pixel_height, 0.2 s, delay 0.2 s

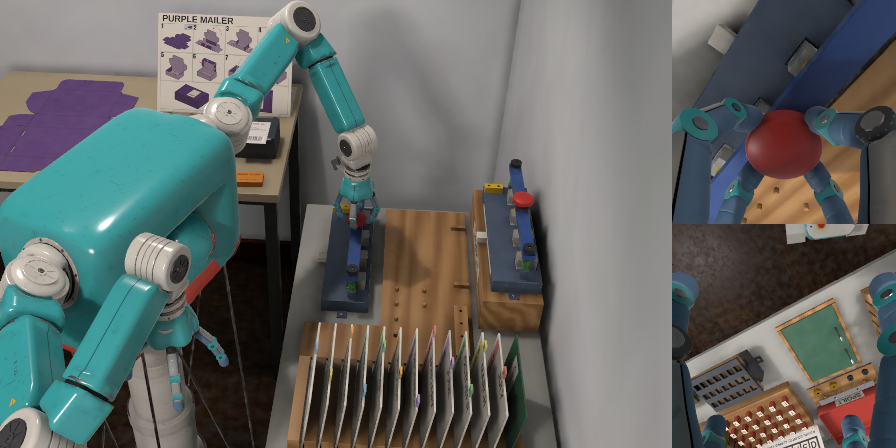R -237 986 890, 0 100 0, 98 0 20, 126, tips 0 -73 123, 72 0 123, 0 72 123, -72 0 123. L 60 1258 1612, 1 100 0, 20 -1 98, 40, tips 0 26 122, 27 0 122, 0 -27 123, -27 0 123. Base. Camera 1388, 1 62 78, 100 -1 0

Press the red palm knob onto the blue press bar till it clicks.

R175366401 L355218125500500500485t500474486i464500478m500537476r537500477 B500500500
